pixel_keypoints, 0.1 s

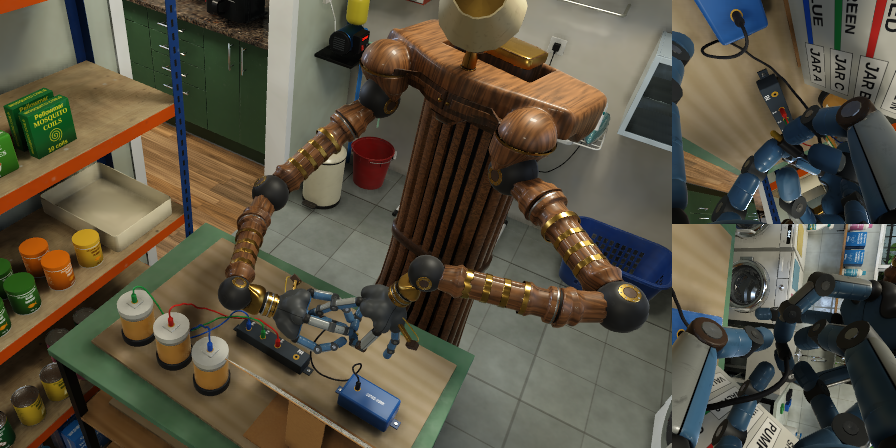R 20 260 1396, 92 33 18, 20 -3 -98, 36, tips 0 -28 178, 27 0 178, 0 27 178, -28 0 178. L 39 276 1406, -57 59 57, -10 64 -76, 8, tips 0 13 162, 116 0 177, 0 -15 162, -115 0 177. Base. Camera 1364, 11 -76 -65

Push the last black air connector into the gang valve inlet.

R463633500507653498510657503t500503501i498500501m500498501r502500501 L544627500514667502515658498t500493495i500500500m500511492r500500500 B500500500
